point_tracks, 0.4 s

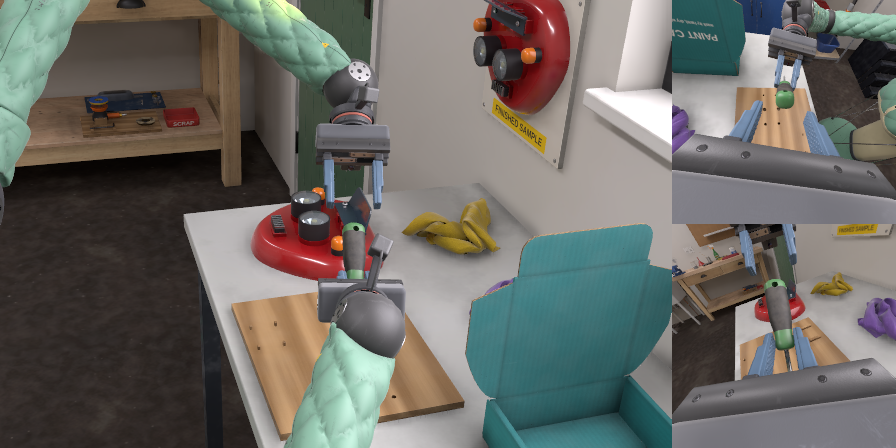R 27 78 1261, -5 -22 97, 100 2 6, 26. L 26 -37 1334, 1 88 -48, -100 -2 -5, 58. Camera 1608, 4 -88 -47
0: (361.1, 305.4, 1.144)
1: (338.1, 278.6, 1.260)
2: (370.8, 279.1, 1.263)
10: (351.1, 131.2, 1.391)
11: (326.4, 197.6, 1.331)
12: (379.1, 198.5, 1.336)

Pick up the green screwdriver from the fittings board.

0: (361.7, 305.8, 1.144)
1: (347.8, 279.1, 1.261)
2: (362.0, 279.3, 1.262)
10: (352.1, 168.7, 1.358)
11: (327.0, 238.6, 1.298)
12: (381.0, 239.3, 1.303)
